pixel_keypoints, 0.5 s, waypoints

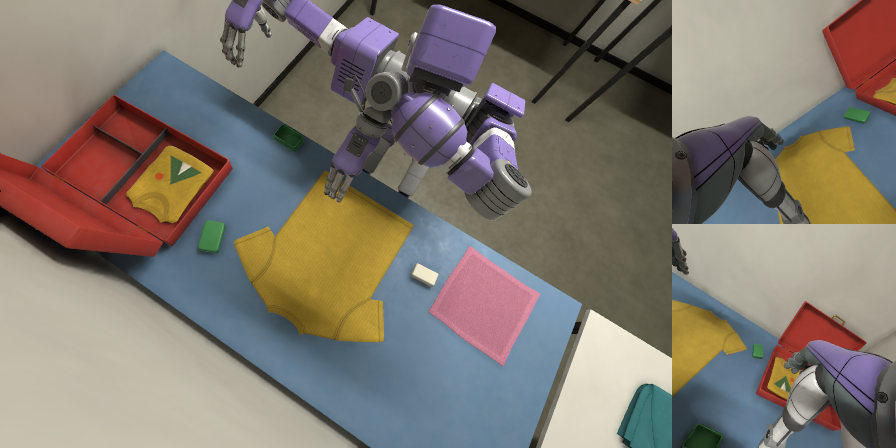R -208 -442 867, -5 33 94, -59 75 -30, 96, tips 15 -12 123, 21 106 124, 4 106 125, -13 107 122. L 16 -119 822, -8 32 94, 53 -79 31, 96, tips 15 12 123, 21 -106 124, 4 -106 125, -13 -107 122. Base. Camera 1899, 8 -32 -94

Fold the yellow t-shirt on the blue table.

R373225621413269582376299615 L511383500 B500500500
